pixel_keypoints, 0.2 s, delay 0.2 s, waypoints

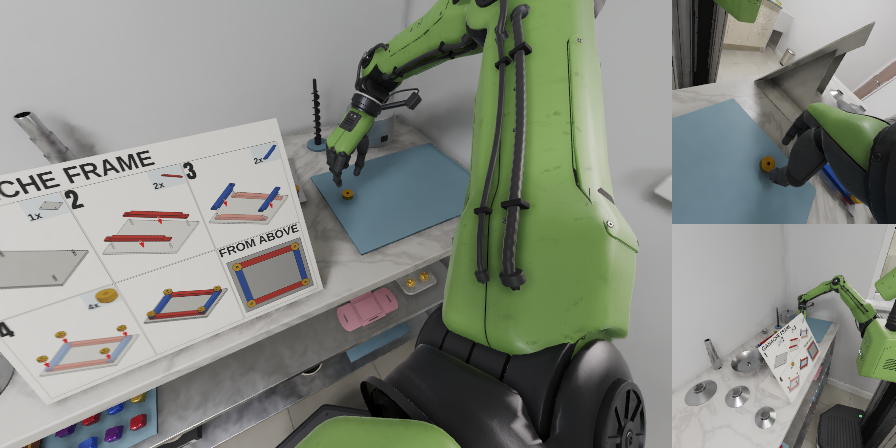R 28 -109 601, 0 67 74, -72 51 -47, 26, tips 15 18 124, 15 75 126, 7 44 74, -10 40 66. Base. Head -38 48. Camera 448, 0 -67 -74

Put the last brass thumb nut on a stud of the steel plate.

R512363522517430516505441521t500500500i500500500m500500500r500500500 B500500500
